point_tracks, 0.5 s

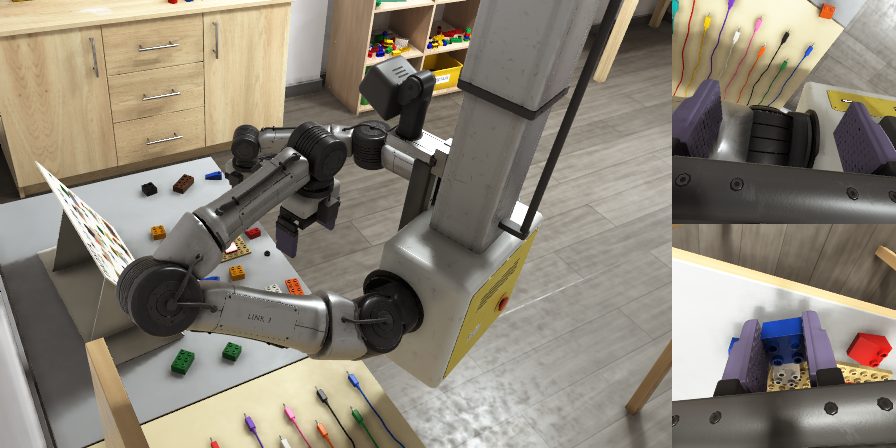R -252 -79 1806, -12 75 65, 84 42 -34, 30. L -52 16 1146, -13 76 64, 62 -44 65, 94. Base. Camera 1182, 11 -76 -64
0: (244.6, 158.8, 1.728)
1: (236.1, 190.7, 1.815)
2: (250.6, 198.1, 1.797)
10: (312.5, 176.7, 1.070)
11: (325.8, 217.7, 1.183)
12: (283.6, 247.3, 1.109)
base: (0.000, 0.000, 0.000)

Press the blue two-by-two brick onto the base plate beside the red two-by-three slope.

0: (295.6, 153.3, 1.739)
1: (289.1, 187.6, 1.820)
2: (295.3, 190.3, 1.814)
10: (313.2, 176.8, 1.070)
11: (326.4, 217.7, 1.184)
12: (284.3, 247.4, 1.110)
